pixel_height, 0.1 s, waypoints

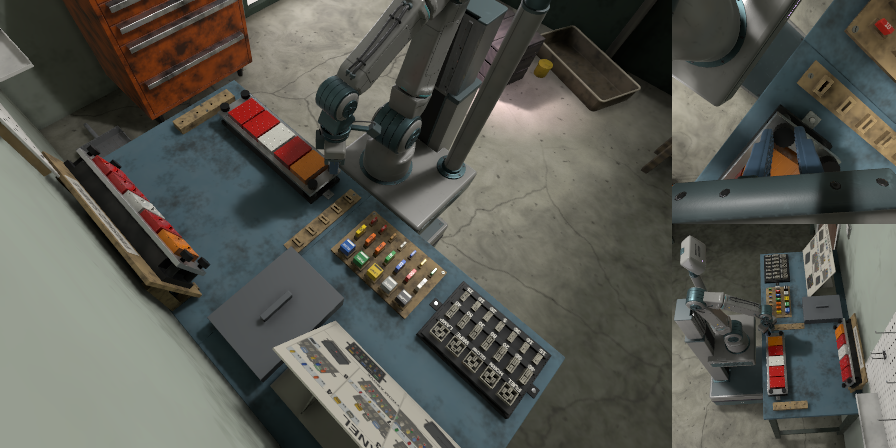R 31 794 593, 1 100 0, -2 0 -100, 23. Base. Camera 873, 4 88 47, 100 -5 0

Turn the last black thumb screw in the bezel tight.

R332164080501613502488 B500500500
